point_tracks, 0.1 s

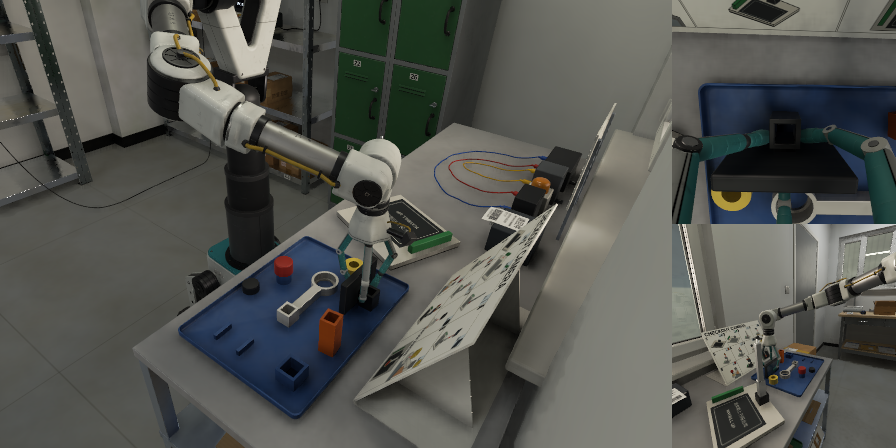R 57 138 919, -5 82 57, -90 21 -38, 33, tips 0 -22 199, 20 12 199, -20 12 199. Base. Camera 1407, 6 -82 -56
0: (367.1, 242.8, 0.851)
1: (372.8, 284.7, 0.929)
2: (350.7, 291.4, 0.909)
3: (0.000, -0.022, 0.199)
4: (0.020, 0.012, 0.199)
5: (-0.020, 0.012, 0.199)
base: (0.000, 0.000, 0.000)

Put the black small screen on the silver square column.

0: (367.4, 241.0, 0.849)
1: (370.0, 284.1, 0.924)
2: (354.0, 288.8, 0.909)
3: (0.000, -0.011, 0.196)
4: (0.007, 0.003, 0.195)
5: (-0.008, 0.005, 0.195)
